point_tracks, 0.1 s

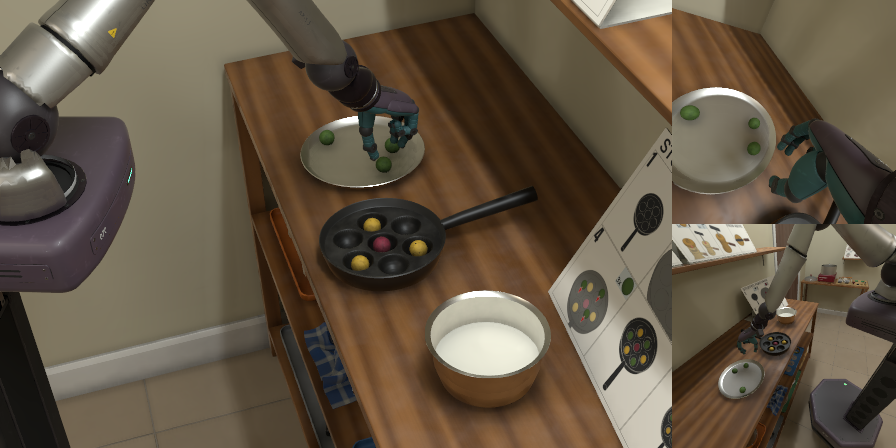R 81 -128 1818, 7 78 62, 73 -46 50, 39, tips 15 20 124, 24 74 126, 6 74 126, -10 41 65, -21 39 59. Camera 1120, -7 -78 -62
0: (381.7, 80.4, 1.744)
1: (372.1, 152.0, 1.803)
2: (397.9, 136.5, 1.833)
3: (0.015, 0.020, 0.124)
4: (0.024, 0.074, 0.126)
5: (0.006, 0.074, 0.126)
6: (-0.010, 0.041, 0.065)
7: (-0.021, 0.039, 0.059)

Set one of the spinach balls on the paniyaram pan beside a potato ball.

0: (375.4, 80.8, 1.792)
1: (367.2, 150.7, 1.851)
2: (390.7, 134.7, 1.883)
6: (-0.010, 0.040, 0.065)
